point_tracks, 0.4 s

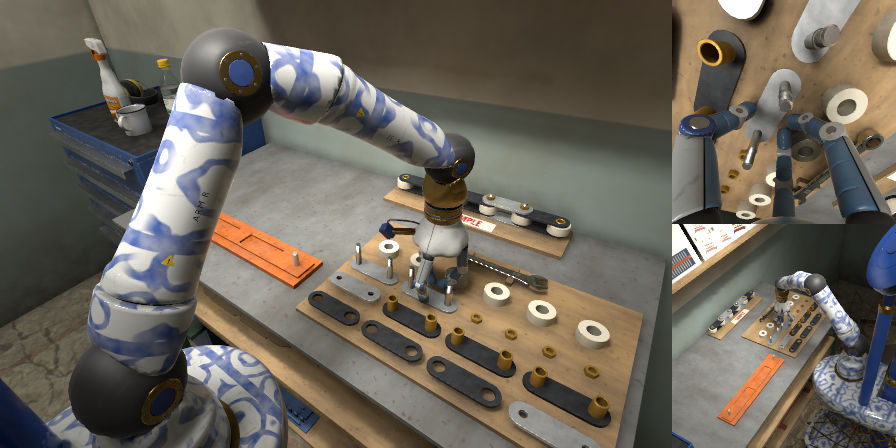R 185 108 706, 8 81 58, 63 -49 60, 29, tips 0 -43 147, 10 6 147, -10 6 147. Base. Camera 542, -7 -81 -58
0: (439.9, 229.0, 0.637)
1: (428.3, 288.7, 0.691)
2: (440.7, 273.6, 0.720)
3: (0.000, -0.043, 0.147)
4: (0.010, 0.006, 0.147)
5: (-0.010, 0.006, 0.147)
base: (0.000, 0.000, 0.000)

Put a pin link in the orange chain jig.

0: (439.0, 232.1, 0.641)
1: (427.8, 291.0, 0.696)
2: (439.9, 276.0, 0.724)
3: (0.000, -0.042, 0.147)
